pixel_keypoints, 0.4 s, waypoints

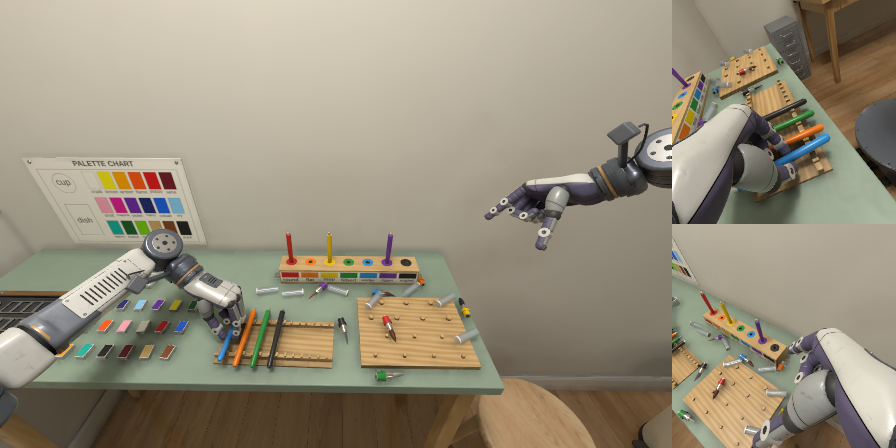R 336 7 535, -56 80 22, -30 -45 84, 72, tips 15 -12 123, 15 106 124, 6 44 74, -10 40 66, -21 39 60. L -231 234 603, 12 96 26, -99 10 10, 0, tips 16 -37 124, 16 -62 126, 6 -43 74, -10 -41 66, -21 -39 60. Base. Camera 559, 0 -84 -55

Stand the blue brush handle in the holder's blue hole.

R722426500696521505658490496t500500500i500500500m500500501r500500500l500500500 L398563474410632509421633504t500490497i502512497m500500497r500500498l500500497 B500500500
